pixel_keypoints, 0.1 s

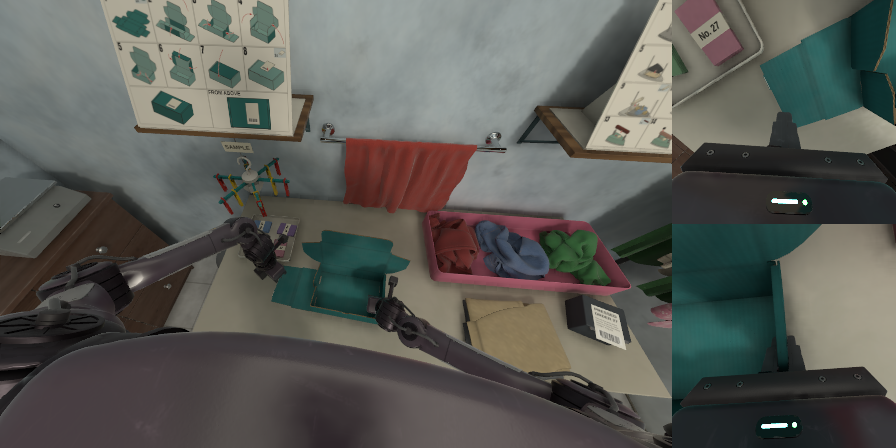R 163 277 808, 8 15 99, 98 16 -10, 9. L -217 189 803, 1 58 82, 78 51 -37, 0. Base. Head 10 55. Camera 850, 0 -57 -82

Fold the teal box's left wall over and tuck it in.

R548624502542613501547614502 L426555538438577535433574532 B500500500 E500500
